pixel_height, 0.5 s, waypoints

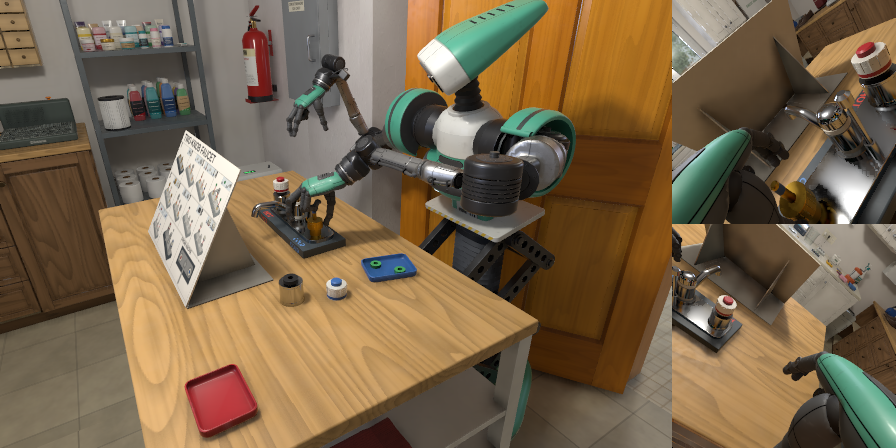R -96 319 1387, 0 100 0, -87 0 -49, 96, tips 15 -12 123, 24 105 124, 6 106 125, -10 40 66, -21 39 60. L -80 439 967, -26 96 -3, 96 26 7, 70, tips 15 -4 124, 24 -89 126, 6 -89 126, -10 -39 64, -21 -40 59. Base. Camera 519, -1 43 90, 100 3 0

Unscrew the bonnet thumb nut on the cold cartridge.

R308129200t500500500i500500500m499500500r500500500l500500500 L303216079502499500501t500500500i500500500m500500500r500500502l500501501 B500500500
